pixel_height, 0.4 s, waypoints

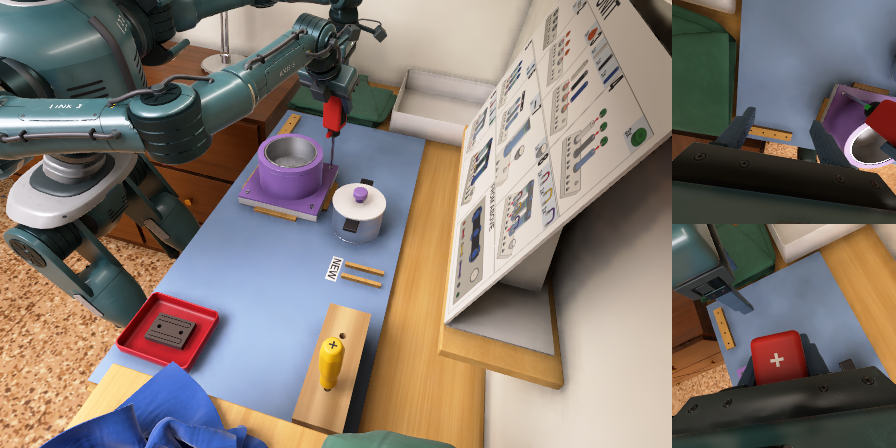R 34 446 800, 25 85 47, 88 0 -47, 42. L 37 472 936, -1 100 0, -28 0 -96, 76. Base. Camera 654, 5 71 70, 100 -7 0

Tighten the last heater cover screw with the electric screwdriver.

R338100233500516500490 L337085182499501499500 B500500500
